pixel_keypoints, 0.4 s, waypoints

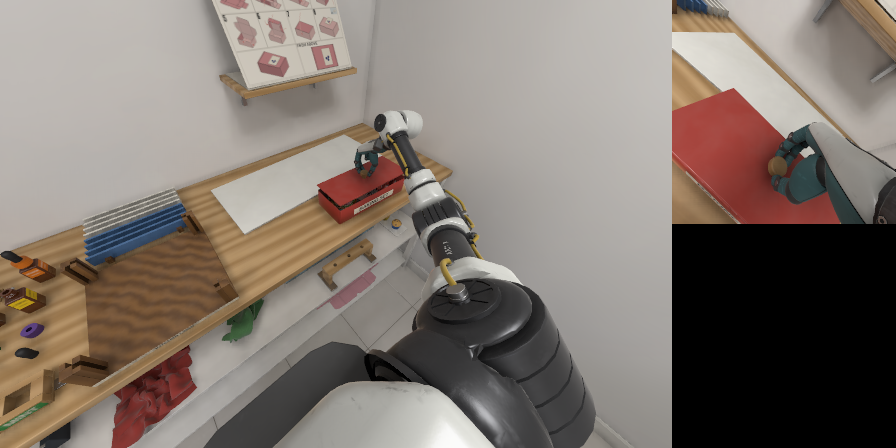R 107 -192 816, -1 67 74, -74 -51 44, 19, tips 15 29 124, 24 66 126, 6 62 125, -10 43 56, -22 42 51. Base. Camera 608, 2 -66 -75

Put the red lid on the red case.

R533375507531423508526420501t503523492i498485495m500491497r500500500l500500500 B500500500
